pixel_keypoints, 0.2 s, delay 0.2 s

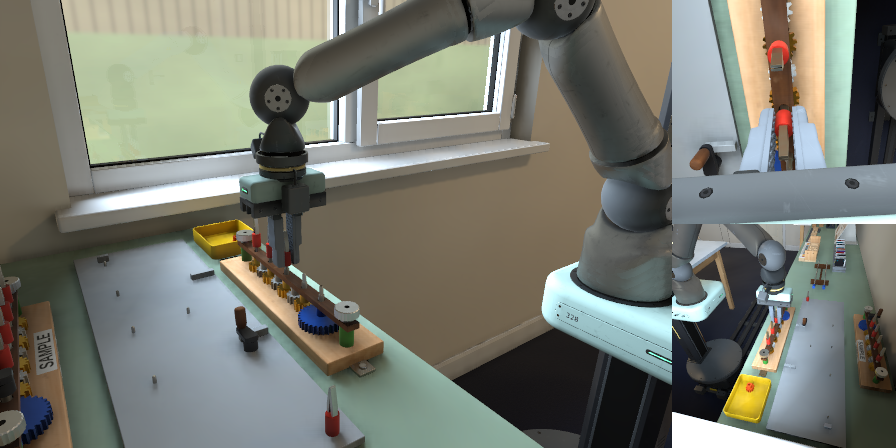R -72 46 665, 0 94 33, 83 -18 52, 13. Camera 1143, 0 -94 -33

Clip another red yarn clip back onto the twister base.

R447438507444560511456556501
